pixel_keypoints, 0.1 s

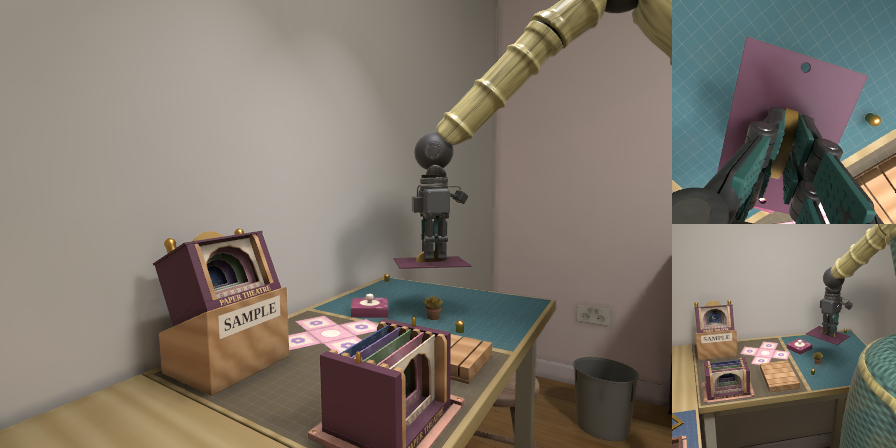R 230 64 977, 3 99 12, -1 12 -99, 11. Camera 317, -3 -99 -11

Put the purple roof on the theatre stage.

R593454450592533445595536454
